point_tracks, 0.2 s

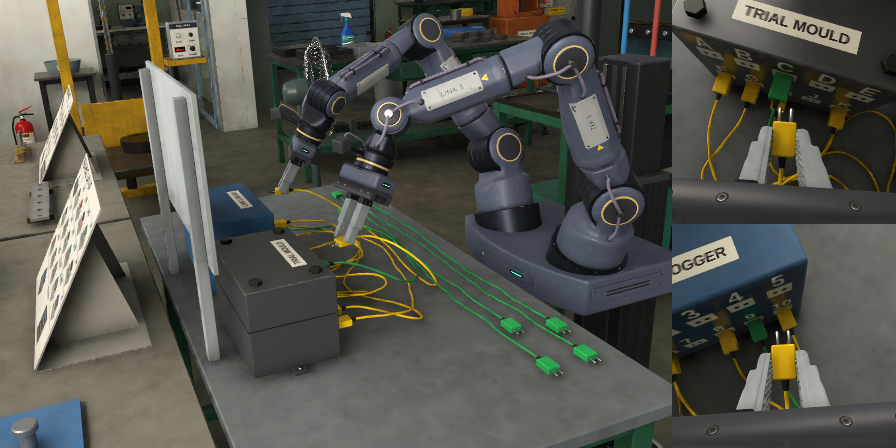R -119 -88 1603, -44 85 27, -8 -34 94, 21. L 18 18 1257, -36 93 5, -55 -25 79, 21. Camera 1456, -6 -94 -35
0: (305.7, 138.4, 1.570)
1: (283.1, 187.3, 1.584)
2: (282.9, 182.2, 1.622)
10: (369.0, 170.9, 1.251)
11: (338.6, 230.2, 1.273)
12: (351.3, 236.3, 1.240)

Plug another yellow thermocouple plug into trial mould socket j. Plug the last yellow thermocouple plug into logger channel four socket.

0: (301.7, 141.0, 1.563)
1: (279.5, 189.5, 1.579)
2: (278.4, 187.0, 1.598)
10: (363.7, 180.7, 1.262)
11: (334.7, 239.3, 1.283)
12: (339.5, 242.6, 1.266)
